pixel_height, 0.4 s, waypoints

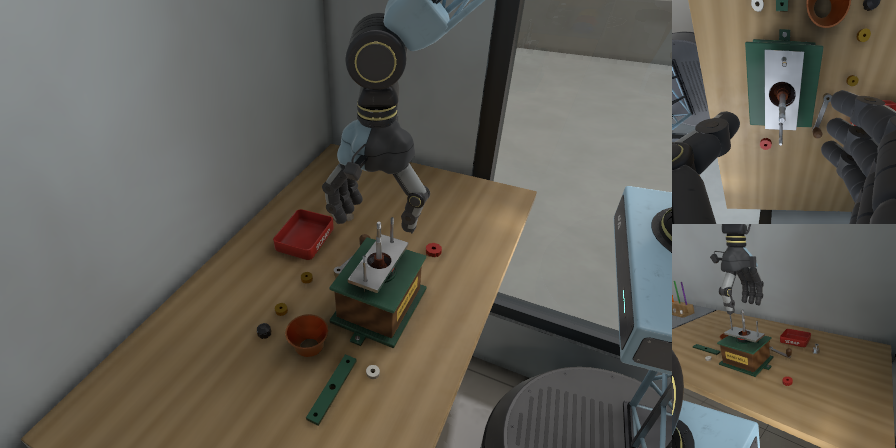R 40 522 666, -1 100 0, -87 0 49, 92, tips 0 -59 176, 30 55 178, 0 56 178, -30 55 178. Camera 767, -4 63 77, 100 6 0

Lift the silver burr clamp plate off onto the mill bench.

R377257134500500499500t500500500i500500500m500500500r500500500
